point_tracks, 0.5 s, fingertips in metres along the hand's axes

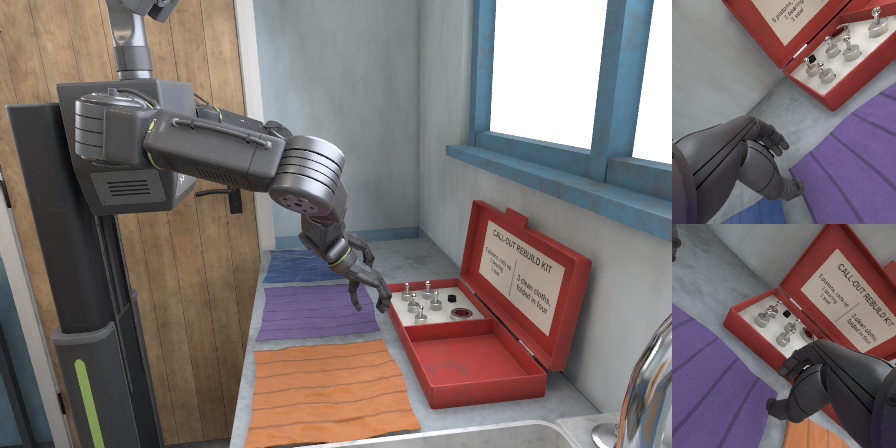R 71 181 987, 5 96 28, 99 -7 8, 33, tips 13 19 104, 18 63 105, 3 65 105, -10 66 102, -23 69 92. L 55 124 1200, 5 96 28, -99 7 -8, 41, tips 13 -13 105, 17 -66 105, 4 -66 105, -11 -67 102, -23 -69 92. Base. Camera 514, -5 -96 -28
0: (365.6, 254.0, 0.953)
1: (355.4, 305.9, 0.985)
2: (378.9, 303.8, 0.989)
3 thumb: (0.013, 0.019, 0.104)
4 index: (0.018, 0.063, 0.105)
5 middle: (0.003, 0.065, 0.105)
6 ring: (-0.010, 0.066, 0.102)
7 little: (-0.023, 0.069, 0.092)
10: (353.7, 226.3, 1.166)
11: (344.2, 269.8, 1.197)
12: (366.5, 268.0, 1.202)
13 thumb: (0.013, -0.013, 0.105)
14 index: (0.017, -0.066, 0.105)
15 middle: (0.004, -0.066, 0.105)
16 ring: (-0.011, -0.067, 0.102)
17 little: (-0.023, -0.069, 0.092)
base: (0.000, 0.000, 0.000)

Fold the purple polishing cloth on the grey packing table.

0: (366.0, 268.3, 0.962)
1: (354.2, 319.3, 0.994)
2: (381.0, 316.8, 0.998)
3 thumb: (0.013, 0.013, 0.104)
4 index: (0.018, 0.066, 0.105)
5 middle: (0.003, 0.066, 0.105)
6 ring: (-0.010, 0.067, 0.102)
7 little: (-0.023, 0.068, 0.092)
10: (354.1, 236.8, 1.174)
11: (344.9, 279.7, 1.206)
12: (366.7, 277.8, 1.211)
15 middle: (0.004, -0.065, 0.105)
16 ring: (-0.011, -0.066, 0.102)
17 little: (-0.023, -0.068, 0.092)
